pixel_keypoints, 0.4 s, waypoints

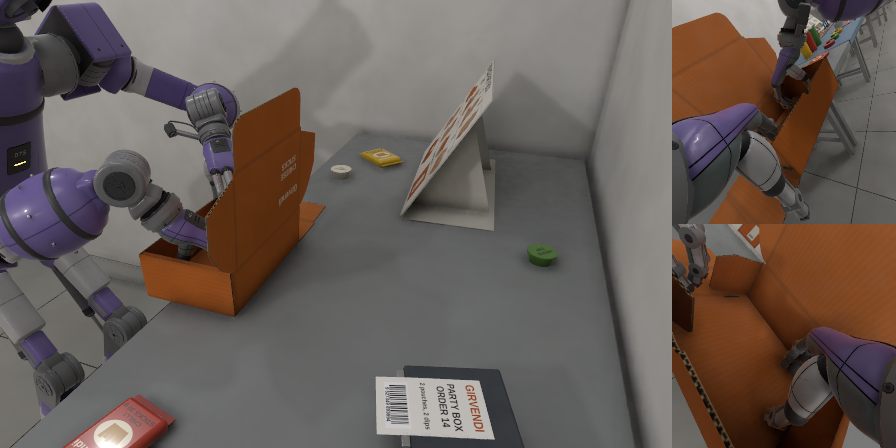R -199 93 818, 0 88 47, 99 -6 12, 60, tips 15 9 124, 21 84 125, 4 84 125, -12 85 122. L -223 -33 991, 10 96 26, -41 -20 89, 96, tips 15 9 124, 20 -101 126, 4 -103 125, -12 -103 122. Base. Camera 1336, 0 -88 -47

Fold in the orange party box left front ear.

R373499507353597505405592507t499500500i500502501m501507502r500500500 L366389491371471494384487489t500500500i501496498m500501501r500500500 B500500500
